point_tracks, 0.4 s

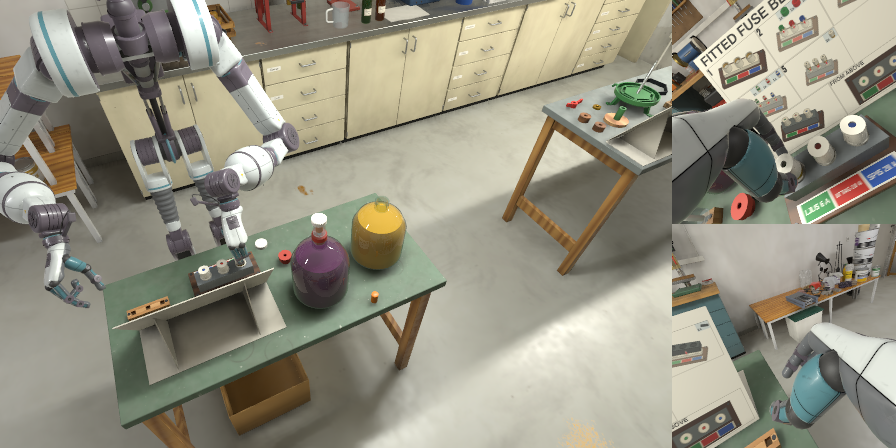R -710 203 1190, 62 66 42, -30 70 -65, 24, tips 21 27 153, 22 89 155, 8 54 93. L -324 105 1369, 1 67 74, -42 -67 61, 14, tips 22 -32 153, 23 -80 155, 9 -54 83. Base. Camera 1185, 1 -68 -74
0: (52.6, 267.7, 1.139)
1: (95.4, 287.1, 1.204)
2: (85.0, 299.3, 1.176)
3: (0.021, 0.027, 0.153)
4: (0.022, 0.089, 0.155)
5: (0.008, 0.054, 0.093)
10: (230.9, 230.8, 1.280)
11: (236.5, 250.8, 1.380)
12: (239.4, 258.2, 1.359)
13: (0.022, -0.032, 0.153)
14: (0.023, -0.080, 0.155)
15: (0.009, -0.054, 0.083)
base: (0.000, 0.000, 0.000)

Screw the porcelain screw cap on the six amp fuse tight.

0: (52.5, 267.8, 1.139)
1: (95.4, 287.1, 1.204)
2: (84.8, 299.5, 1.175)
10: (231.3, 230.5, 1.281)
11: (239.2, 252.3, 1.376)
12: (236.0, 256.7, 1.363)
13: (0.022, -0.047, 0.150)
14: (0.025, -0.065, 0.151)
15: (0.009, -0.055, 0.079)
